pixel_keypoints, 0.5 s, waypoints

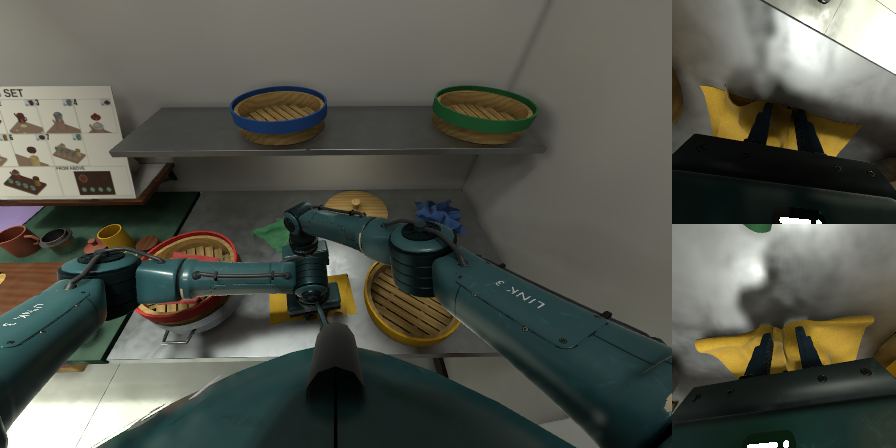R -72 157 678, 4 82 58, 98 -13 13, 32. L -50 222 616, -2 60 80, -98 14 -13, 31. Base. Head 0 46. Camera 611, 0 -70 -72

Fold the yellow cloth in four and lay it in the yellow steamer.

R469536506466588504480584502 L476606504471634505486630502 B500500500 E501500
